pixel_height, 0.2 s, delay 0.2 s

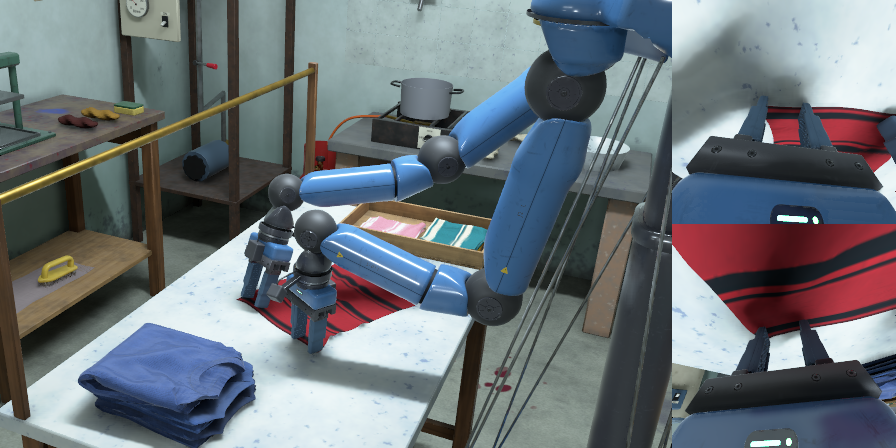R -130 741 1342, -25 94 -24, 61 -3 -79, 44. L -19 744 1196, -4 100 4, -60 -5 80, 44. Base. Camera 759, 2 39 92, 100 -5 0

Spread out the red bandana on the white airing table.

R253298014498498502501 L306339011500498500501 B500500500
